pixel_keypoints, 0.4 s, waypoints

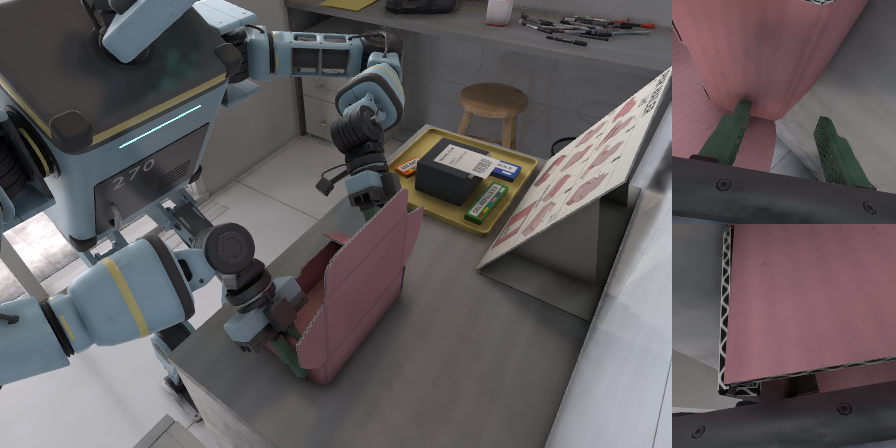R -48 207 656, 51 82 24, 60 -54 59, 9. L 90 35 748, 26 95 -15, 50 0 86, 58. Base. Camera 1372, -4 -74 -67

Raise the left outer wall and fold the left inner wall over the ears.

R424615516463717512473703504 L522456483555547495536562516 B500500500
